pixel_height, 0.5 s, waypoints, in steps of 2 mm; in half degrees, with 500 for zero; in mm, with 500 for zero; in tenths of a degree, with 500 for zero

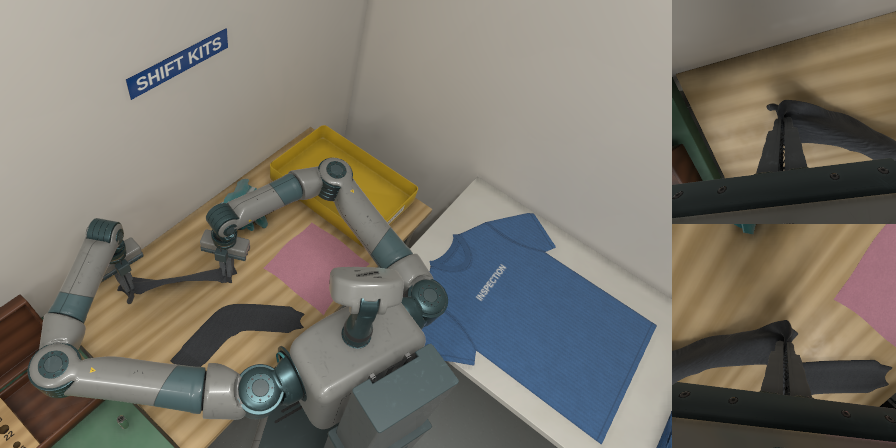R -172 1367 812, -1 100 0, 98 1 -20, 4. L -448 1368 745, 1 100 0, 72 -1 70, 3. Base. Camera 2253, 9 80 59, 99 -11 0

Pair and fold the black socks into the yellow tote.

R270301439500477498501 L178330439486478487497 B500500500
